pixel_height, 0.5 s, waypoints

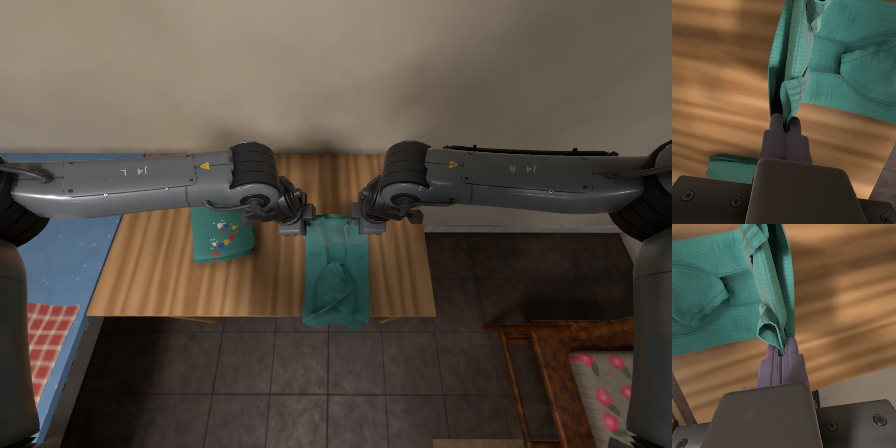R 63 597 278, -14 96 24, 0 -24 97, 4. L -78 596 274, 14 96 24, 0 24 -97, 4. Base. Head 0 66. Camera 815, 0 91 41, 100 0 0

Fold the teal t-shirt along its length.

R360216219500500500496 L304217219500500500496 B491500500
